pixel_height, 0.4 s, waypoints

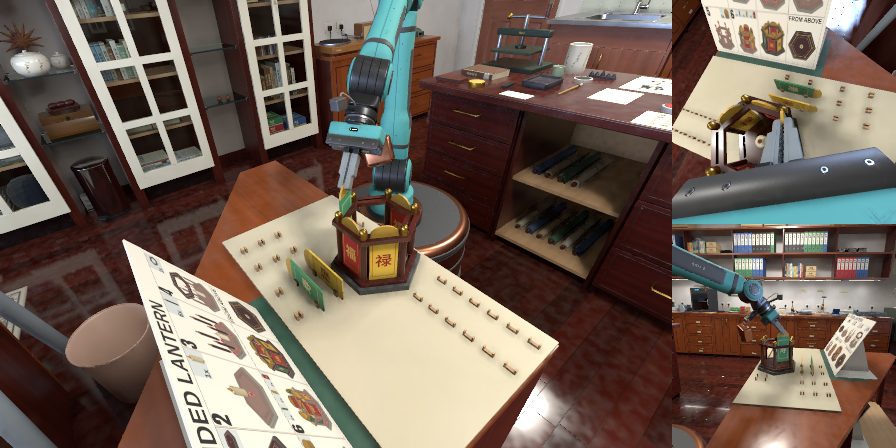R 1 339 611, -27 77 -58, -91 -1 41, 3. Base. Camera 546, -3 58 81, 100 5 0

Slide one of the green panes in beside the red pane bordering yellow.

R345197173500500500497 B500500500
